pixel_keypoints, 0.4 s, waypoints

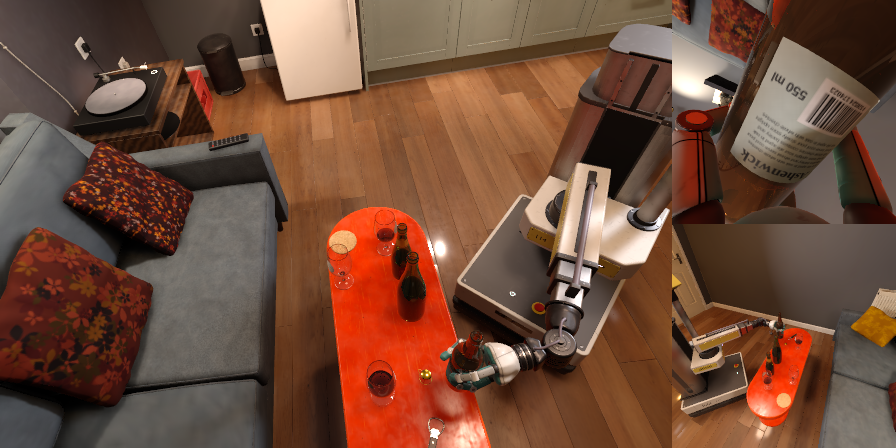R 267 348 919, -96 26 5, 17 76 -63, 28, tips 0 -41 144, 9 9 139, -9 9 139. Camera 1150, -13 -62 -77

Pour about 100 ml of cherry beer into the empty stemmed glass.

R668692458613701453618723463t500532488i499482495m502481495
